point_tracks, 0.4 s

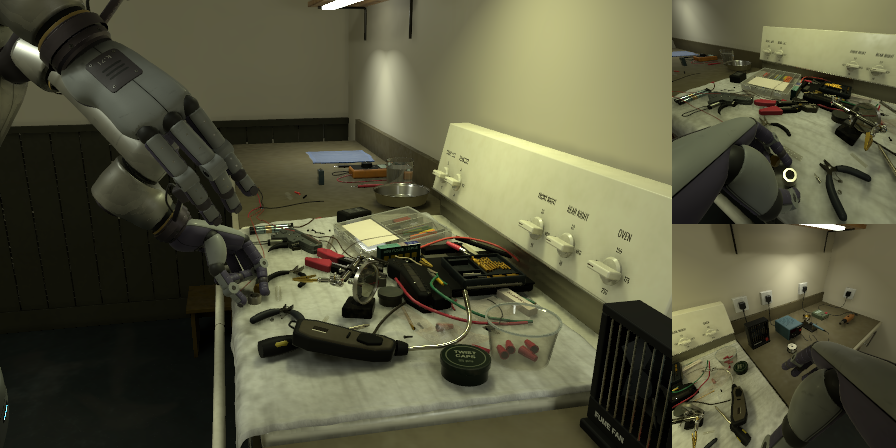R -137 -52 588, 29 68 67, 69 34 -64, 106, tips 16 -12 136, 28 115 137, 5 116 138, -18 116 134. L -136 110 913, 48 87 -14, -54 16 -82, 12, tips 16 -27 137, 25 -74 138, 5 -37 98, -11 -30 88. Camera 390, 0 -95 -30
0: (139.9, 72.4, 0.507)
1: (170.3, 156.1, 0.629)
2: (236.5, 190.7, 0.548)
3: (0.016, -0.012, 0.136)
4: (0.028, 0.115, 0.137)
5: (0.005, 0.116, 0.138)
6: (-0.018, 0.116, 0.134)
10: (215.7, 226.4, 0.929)
11: (242.7, 294.6, 0.900)
12: (255.8, 289.4, 0.926)
13: (0.016, -0.027, 0.137)
14: (0.025, -0.074, 0.138)
15: (0.005, -0.037, 0.098)
16: (-0.011, -0.030, 0.088)

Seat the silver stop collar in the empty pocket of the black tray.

0: (139.9, 72.6, 0.507)
1: (170.3, 156.2, 0.629)
2: (236.5, 190.9, 0.548)
10: (217.6, 229.1, 0.932)
11: (244.6, 297.1, 0.902)
12: (257.6, 291.8, 0.928)
14: (0.025, -0.075, 0.138)
15: (0.005, -0.036, 0.099)
16: (-0.011, -0.031, 0.089)
